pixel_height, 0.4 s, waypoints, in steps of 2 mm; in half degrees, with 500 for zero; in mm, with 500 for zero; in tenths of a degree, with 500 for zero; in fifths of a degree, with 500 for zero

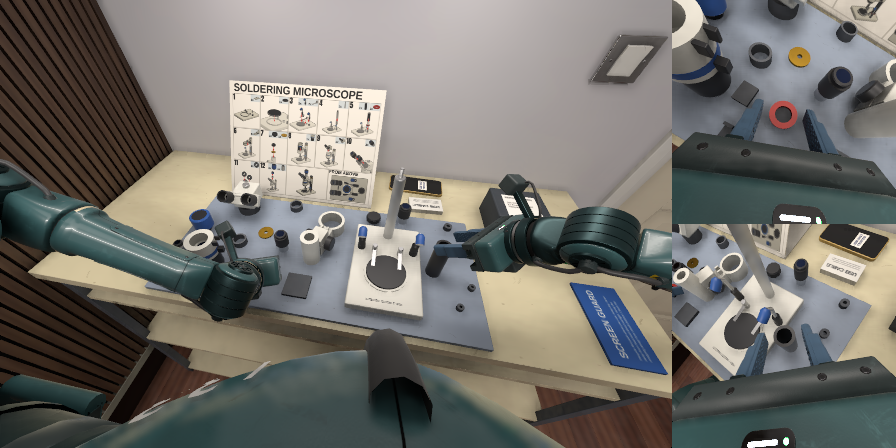R 220 376 313, -39 72 57, 82 0 57, 48. L -170 464 325, -12 71 70, 99 0 17, 56. Base. Head 10 46. Camera 1342, 0 72 70, 100 0 0

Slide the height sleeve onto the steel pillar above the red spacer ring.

R449244480500500500500 L257264439500500500460 B500500500 E499500
